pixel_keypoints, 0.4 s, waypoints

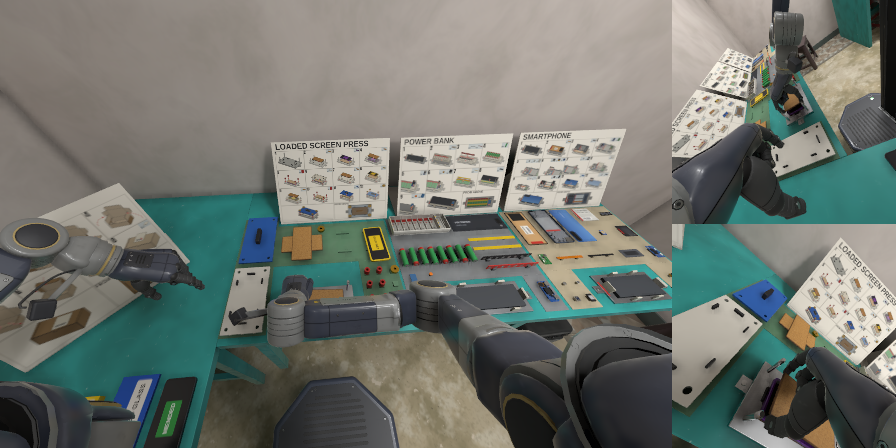R -114 216 626, 0 64 77, -9 -77 64, 43, tips 15 8 124, 15 87 125, 6 45 62, -10 43 56, -22 42 51. L -367 155 521, 0 65 76, -97 20 -17, 54, tips 15 0 124, 15 -94 125, 6 -44 74, -10 -40 66, -21 -40 59. Base. Camera 666, 0 -65 -76

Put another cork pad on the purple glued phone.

R453591519459631525460606508t501517499i500484499m500500500r500499501l501499501 L310558500323605499362592501i500500500m500500499r500500499l500500500 B500500500
